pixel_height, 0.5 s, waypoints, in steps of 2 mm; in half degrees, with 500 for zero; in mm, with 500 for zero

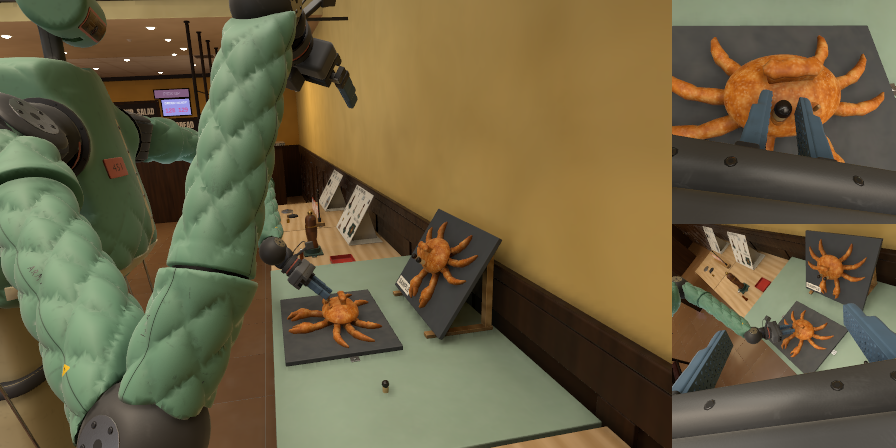R -24 -51 745, 26 45 85, 84 32 -43, 110. L -59 513 1193, 75 65 -15, -18 -2 -98, 24. Camera 1469, -1 24 97, 100 6 0

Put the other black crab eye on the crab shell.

R319089760 L327285493500503500500
